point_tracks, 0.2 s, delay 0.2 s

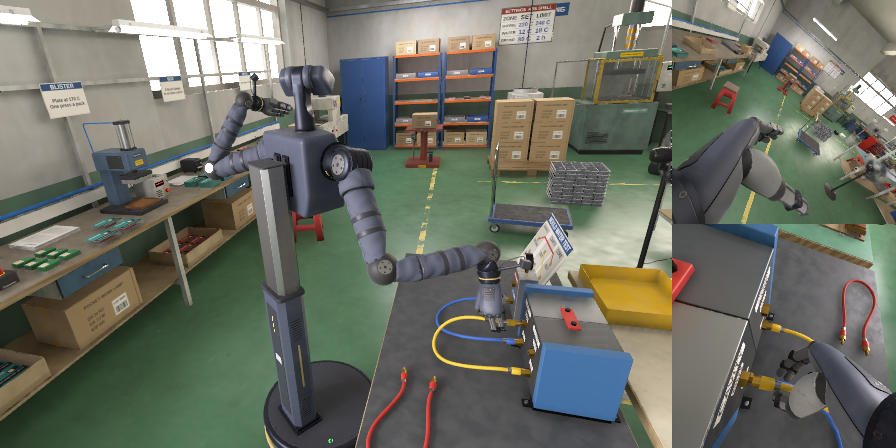R 504 295 1138, 48 71 52, -42 71 -57, 21, tips 14 30 123, 23 66 125, 6 66 125, -10 43 56, -22 41 51. L -211 -525 1699, 95 16 26, 19 33 -93, 96, tips 15 12 123, 21 -106 124, 4 -106 125, -13 -107 122, -28 -104 102. Base. Camera 867, -6 -92 -38
0: (491.4, 296.7, 1.075)
1: (502.7, 315.0, 1.150)
2: (500.4, 326.5, 1.126)
3: (0.014, 0.030, 0.123)
4: (0.023, 0.066, 0.125)
5: (0.006, 0.066, 0.125)
6: (-0.010, 0.043, 0.056)
7: (-0.022, 0.041, 0.051)
10: (261.6, 100.1, 1.668)
11: (289.3, 107.2, 1.645)
12: (287.3, 106.1, 1.753)
13: (0.015, 0.012, 0.123)
14: (0.021, -0.106, 0.124)
15: (0.004, -0.106, 0.125)
16: (-0.013, -0.107, 0.122)
17: (-0.028, -0.104, 0.102)
base: (0.000, 0.000, 0.000)

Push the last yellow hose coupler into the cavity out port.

0: (491.6, 296.8, 1.075)
1: (502.7, 315.3, 1.150)
2: (500.5, 326.4, 1.127)
3: (0.015, 0.031, 0.124)
4: (0.024, 0.062, 0.125)
5: (0.006, 0.062, 0.125)
6: (-0.010, 0.041, 0.066)
7: (-0.021, 0.039, 0.060)
10: (261.7, 100.1, 1.668)
11: (289.4, 107.1, 1.645)
12: (287.4, 106.1, 1.752)
